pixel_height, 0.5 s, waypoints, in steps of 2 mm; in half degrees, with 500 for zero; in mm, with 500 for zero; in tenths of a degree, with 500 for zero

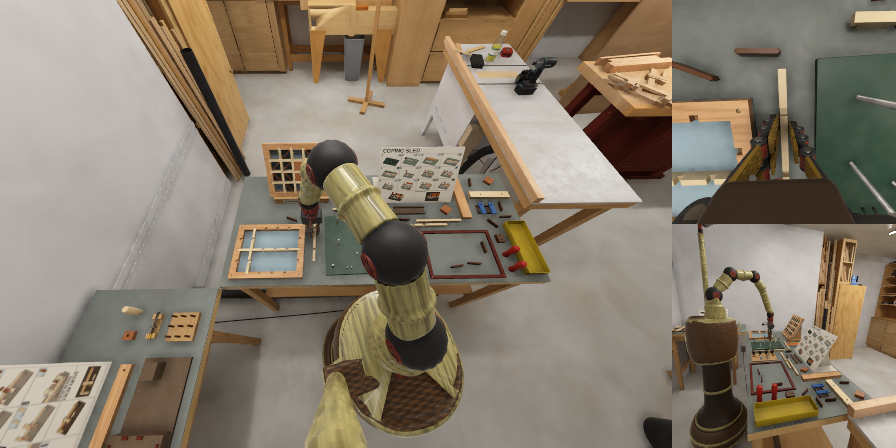R -105 1003 527, 0 100 0, 100 0 3, 16. Base. Camera 1884, 0 87 50, 100 0 0

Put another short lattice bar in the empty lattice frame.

R313230444500500500484 B500500500
